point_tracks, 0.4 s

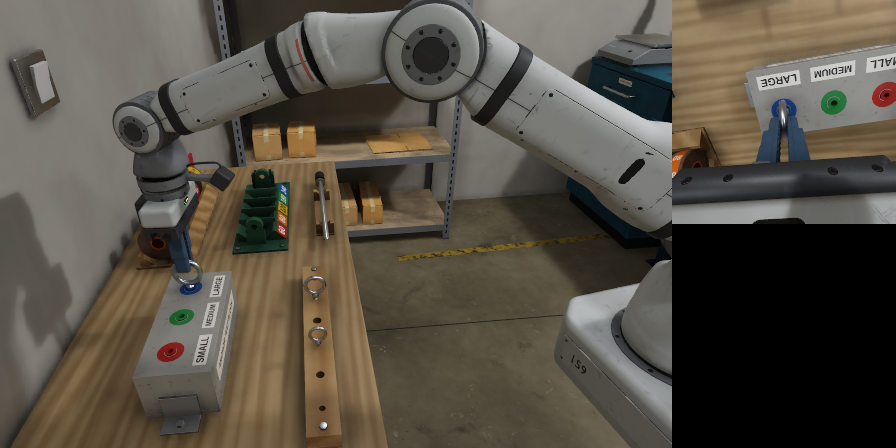R -237 59 716, 4 86 50, 0 51 -86, 8. Base. Camera 535, -4 -86 -50
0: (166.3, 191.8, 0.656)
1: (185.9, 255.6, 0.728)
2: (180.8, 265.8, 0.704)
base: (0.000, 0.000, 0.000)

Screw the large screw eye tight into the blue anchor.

0: (165.9, 191.7, 0.656)
1: (185.4, 247.8, 0.748)
2: (180.5, 274.3, 0.684)
